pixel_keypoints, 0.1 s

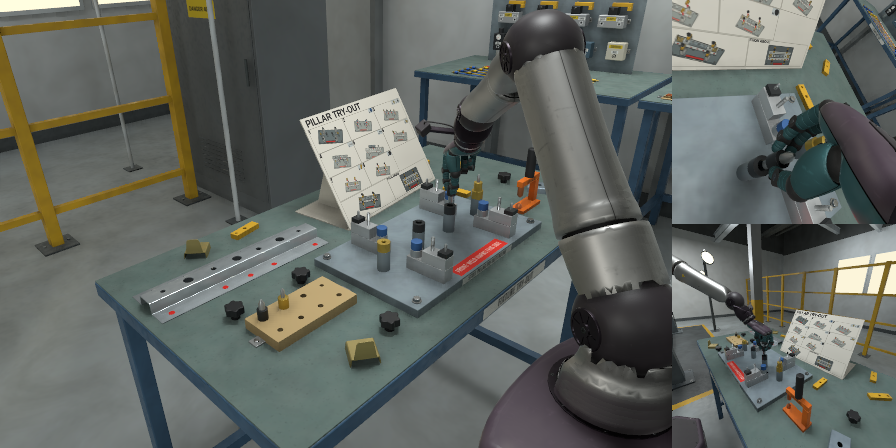R 270 -85 1220, 3 89 45, 1 -45 89, 13, tips 14 32 124, 23 60 125, 6 59 125, -10 43 56, -22 42 51. Base. Camera 591, -4 -89 -45

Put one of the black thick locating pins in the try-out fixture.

R616378503614453508613448499t501514496i499493497m500493497r500500500l500500500 B500500500
